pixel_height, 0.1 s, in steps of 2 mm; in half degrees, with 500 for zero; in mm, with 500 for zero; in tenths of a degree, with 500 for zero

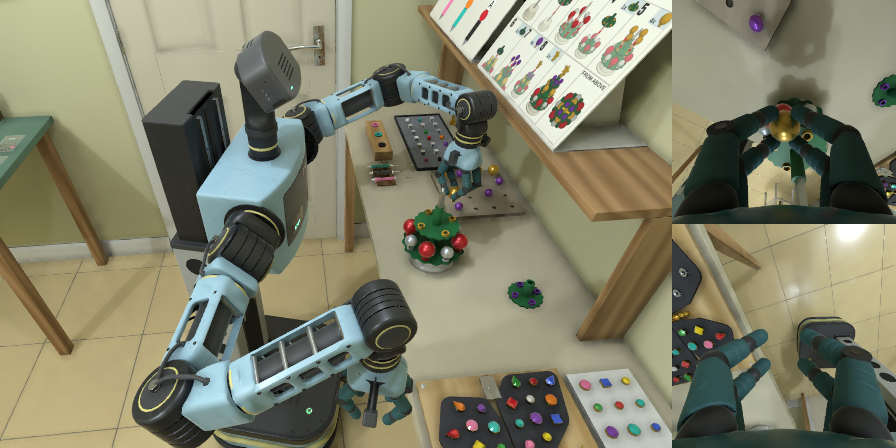R 56 664 339, 0 100 0, -98 0 19, 32, tips 19 -24 131, 19 24 131, -19 23 131, -19 -24 131. L 292 657 883, -4 100 -2, 64 1 -77, 11, tips 19 14 129, 19 -13 129, -19 -11 129, -19 13 129. Base. Camera 1601, 0 65 76, 100 0 0

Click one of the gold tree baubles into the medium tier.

R372403469500500500499t500501500i500500500m500500500r500500500 L457193486497519503489t500494498i500512495m500510496r500488495 B500500500
